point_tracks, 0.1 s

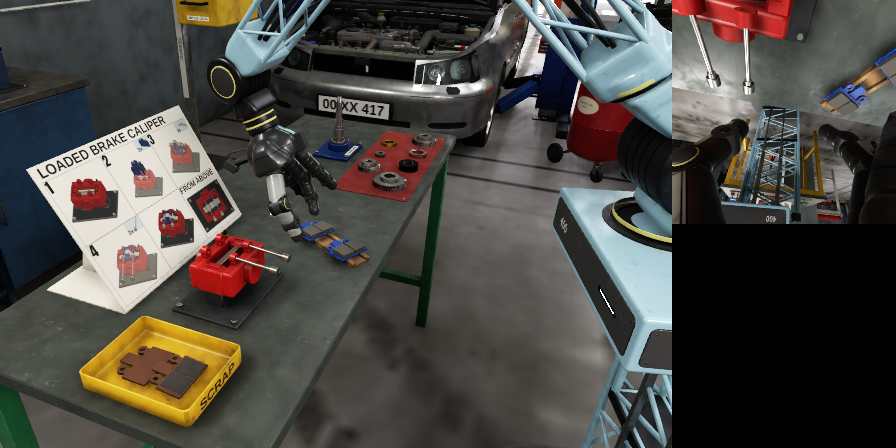R -60 -14 977, 38 87 32, 23 -42 88, 87, tips 0 -56 176, 30 122 160, 0 54 178, -30 122 159. Base. Camera 620, 2 -87 -48
0: (276.5, 157.5, 0.939)
1: (294.4, 227.6, 0.931)
2: (310.7, 204.4, 1.024)
3: (0.000, -0.056, 0.176)
4: (0.030, 0.122, 0.160)
5: (0.000, 0.054, 0.178)
6: (-0.030, 0.122, 0.159)
base: (0.000, 0.000, 0.000)

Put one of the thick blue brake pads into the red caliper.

0: (295.3, 151.0, 1.002)
1: (306.9, 217.3, 0.984)
2: (333.7, 197.2, 1.069)
3: (0.000, -0.057, 0.176)
4: (0.030, 0.125, 0.157)
6: (-0.030, 0.125, 0.157)
